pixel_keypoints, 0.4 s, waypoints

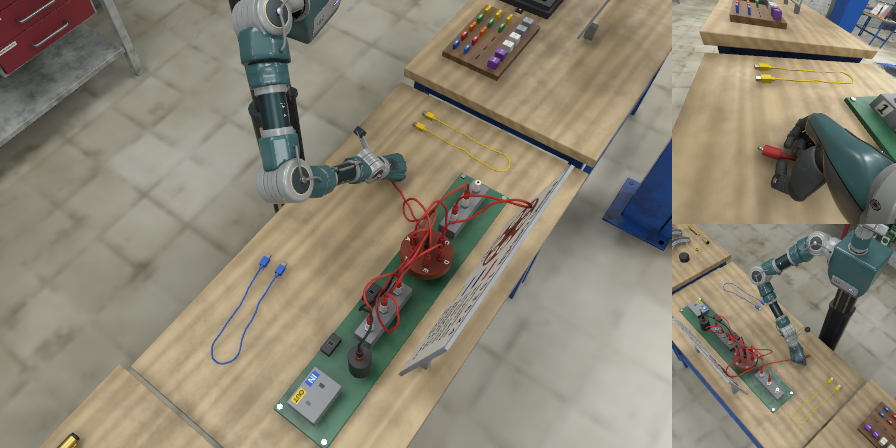R 144 -159 1724, -16 18 97, 93 -30 21, 10, tips 18 29 107, 18 64 108, 7 43 75, -10 40 66, -21 39 60. Base. Camera 2181, -5 -53 -85

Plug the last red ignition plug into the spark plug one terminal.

R558402500544421501550418500t500504500i501492500m500500500r500500500l501500499 B500500500
